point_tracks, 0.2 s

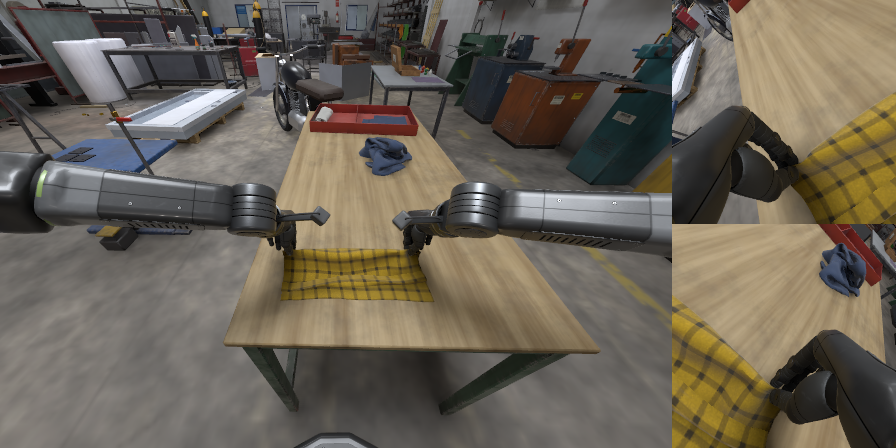R 181 57 547, 0 74 67, -12 -66 74, 0, tips 16 37 124, 22 51 126, 4 50 126, -13 47 122, -28 49 110. L -113 56 548, 0 74 67, 1 67 -74, 0, tips 16 -35 124, 22 -49 125, 7 -49 125, -13 -47 122, -28 -49 109. Base. Camera 1270, 0 -74 -67
0: (422.1, 207.6, 0.467)
1: (410.7, 249.5, 0.540)
2: (407.8, 243.4, 0.554)
3: (0.016, 0.037, 0.124)
4: (0.022, 0.051, 0.126)
5: (0.004, 0.050, 0.126)
6: (-0.013, 0.047, 0.122)
7: (-0.028, 0.049, 0.110)
10: (281.1, 207.1, 0.468)
11: (288.3, 249.0, 0.541)
12: (289.5, 243.0, 0.556)
13: (0.016, -0.035, 0.124)
14: (0.022, -0.049, 0.125)
15: (0.007, -0.049, 0.125)
16: (-0.013, -0.047, 0.122)
17: (-0.028, -0.049, 0.109)
base: (0.000, 0.000, 0.000)

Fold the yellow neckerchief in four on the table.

0: (423.7, 195.1, 0.459)
1: (412.0, 239.3, 0.532)
2: (409.0, 233.4, 0.547)
3: (0.021, 0.078, 0.101)
4: (0.018, 0.025, 0.113)
5: (0.005, 0.037, 0.118)
10: (279.1, 195.7, 0.457)
11: (286.8, 240.1, 0.530)
12: (288.0, 234.1, 0.545)
13: (0.021, -0.076, 0.101)
14: (0.018, -0.025, 0.112)
15: (0.005, -0.039, 0.118)
